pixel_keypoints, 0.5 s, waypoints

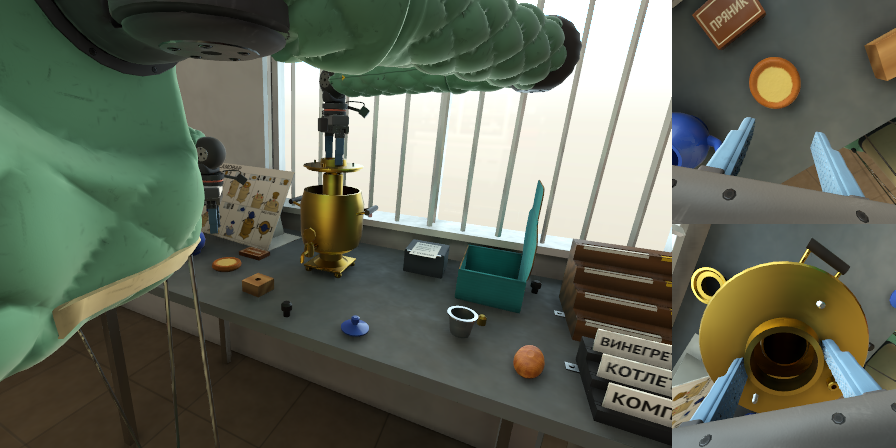R -7 -188 974, -3 96 29, 33 28 -90, 78. L -353 5 982, -2 96 28, 24 28 -93, 59. Base. Camera 437, 3 -96 -28

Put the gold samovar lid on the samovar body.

R498341502492404498501409506 L376440501378507501380496501 B500500500
